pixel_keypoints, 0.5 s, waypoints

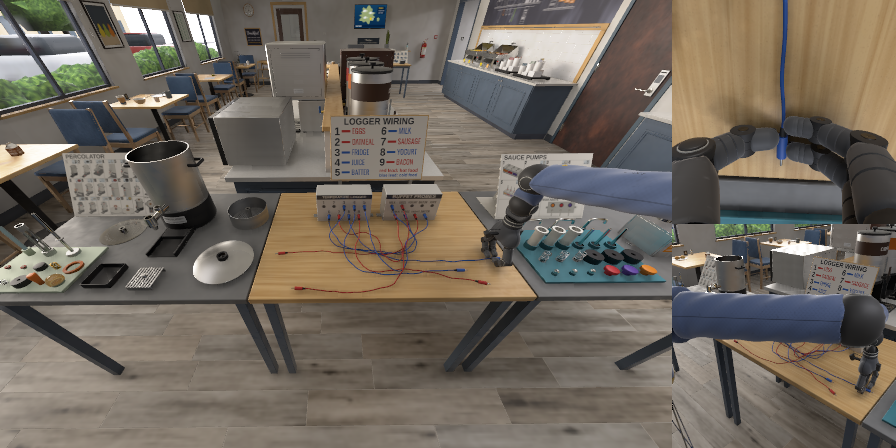R 621 138 931, 4 76 64, -1 -64 76, 5, tips 0 -17 158, 15 9 160, -15 13 160. Base. Camera 710, -1 -77 -64

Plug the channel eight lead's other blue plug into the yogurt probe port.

R666517500654552505653548495t500504498i500496498m500497498 B500500500
